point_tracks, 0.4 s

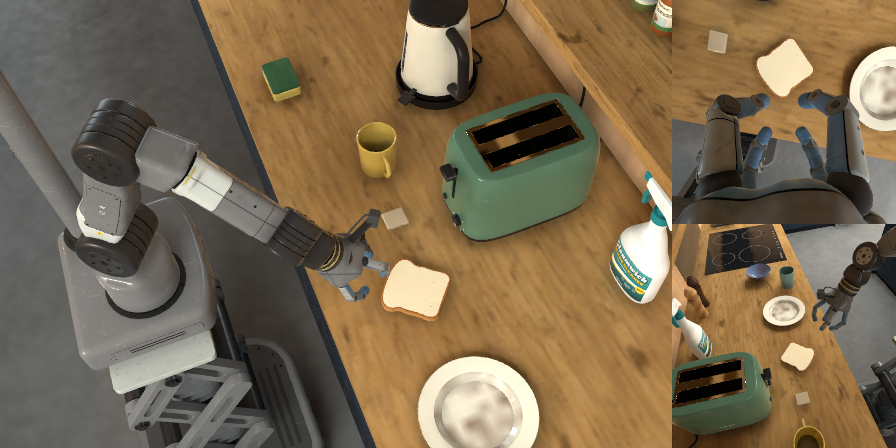R 49 79 1295, 49 27 83, -12 96 -24, 45, tips 0 -29 123, 29 0 123, 0 29 123, -29 0 123. Camera 1294, -9 -54 -84
0: (329.0, 253.4, 1.196)
1: (366.9, 251.5, 1.303)
2: (362.4, 289.9, 1.287)
3: (0.000, -0.029, 0.123)
4: (0.029, 0.000, 0.123)
5: (0.000, 0.029, 0.123)
6: (-0.029, 0.000, 0.123)

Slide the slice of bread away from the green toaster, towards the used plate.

0: (335.1, 253.4, 1.203)
1: (371.3, 255.4, 1.311)
2: (362.9, 293.2, 1.295)
3: (0.000, -0.030, 0.123)
4: (0.029, 0.000, 0.124)
5: (0.000, 0.029, 0.124)
6: (-0.029, 0.000, 0.124)
